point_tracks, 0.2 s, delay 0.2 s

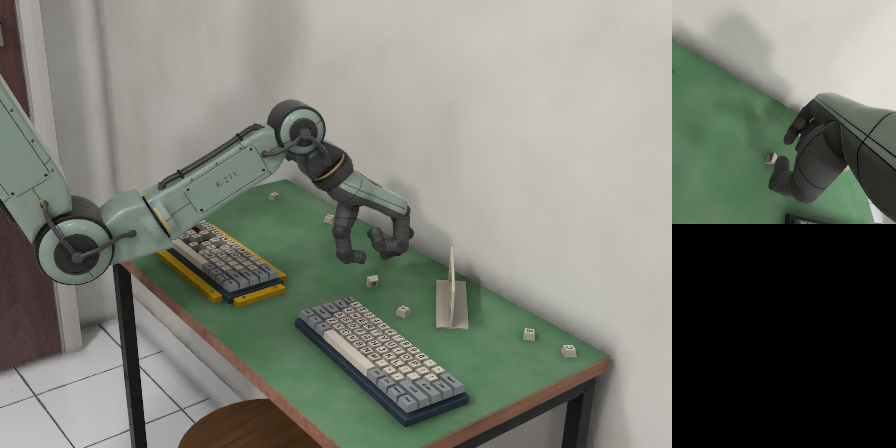R 59 61 1368, 2 95 31, 94 -12 30, 11, tips 22 35 129, 23 78 131, 8 53 89, -13 48 79. Base. Camera 650, 1 -91 -41
0: (372.0, 187.9, 1.331)
1: (363.4, 263.6, 1.364)
2: (382.2, 260.8, 1.373)
3: (0.022, 0.035, 0.129)
4: (0.023, 0.078, 0.131)
5: (0.008, 0.053, 0.089)
6: (-0.013, 0.048, 0.079)
base: (0.000, 0.000, 0.000)

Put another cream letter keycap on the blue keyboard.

0: (381.3, 203.7, 1.298)
1: (363.8, 269.0, 1.362)
2: (383.1, 266.6, 1.371)
4: (0.023, 0.077, 0.130)
6: (-0.013, 0.048, 0.080)
